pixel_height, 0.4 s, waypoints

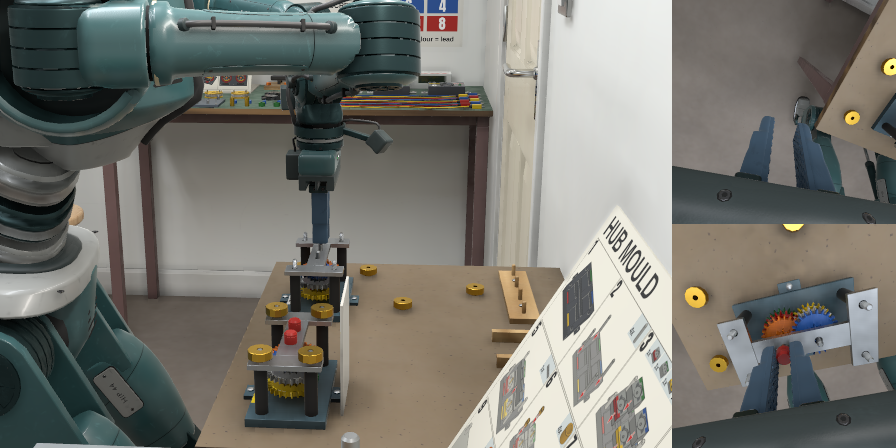R -23 390 1282, 0 100 0, -8 0 -100, 13. L -42 335 1520, 1 100 0, 9 0 -100, 20. Base. Camera 485, 0 28 96, 100 1 0

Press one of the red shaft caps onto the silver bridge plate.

R320238085500500500488 B500500500
